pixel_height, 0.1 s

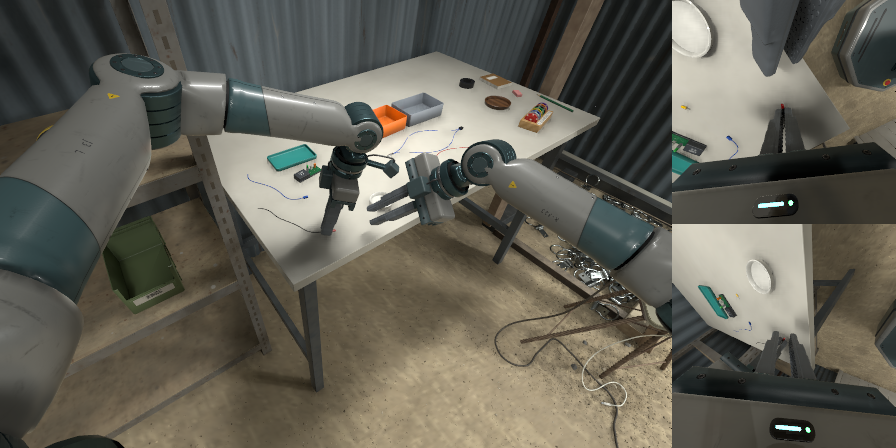R 85 522 541, -64 72 27, 19 48 -85, 20. L -22 568 546, -24 97 -1, 5 0 -100, 6. Camera 588, 0 71 70, 100 0 0

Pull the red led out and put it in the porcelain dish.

R358216054500501500500 L325222035501500486494
